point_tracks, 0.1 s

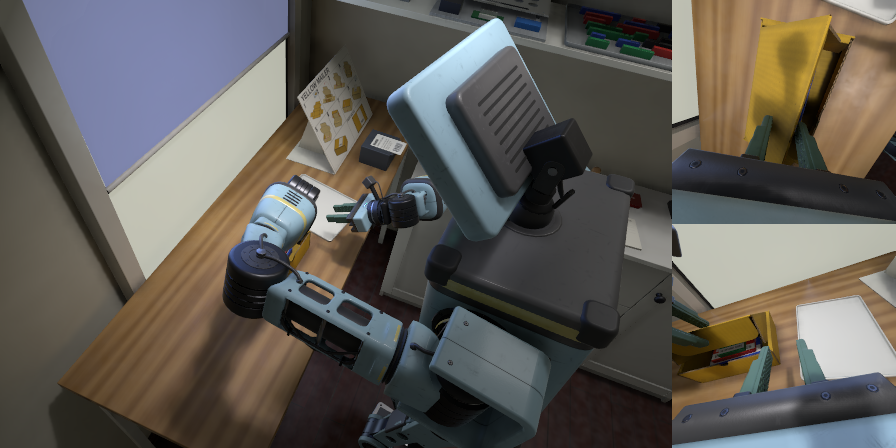R -4 -29 1163, -83 1 56, 43 -63 65, 34. L -155 47 1093, -36 53 77, 85 52 4, 32. Base. Camera 987, 8 -67 -74
0: (371.7, 211.1, 1.096)
1: (329.4, 218.5, 1.146)
2: (337.8, 206.5, 1.181)
10: (288.1, 215.9, 1.001)
11: (283.9, 246.1, 1.094)
12: (266.9, 235.7, 1.092)
base: (0.000, 0.000, 0.000)

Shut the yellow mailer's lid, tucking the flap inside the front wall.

0: (375.0, 199.8, 1.100)
1: (334.2, 210.7, 1.155)
2: (342.4, 199.0, 1.190)
10: (298.4, 227.8, 1.015)
11: (286.2, 252.7, 1.110)
12: (270.7, 241.3, 1.101)
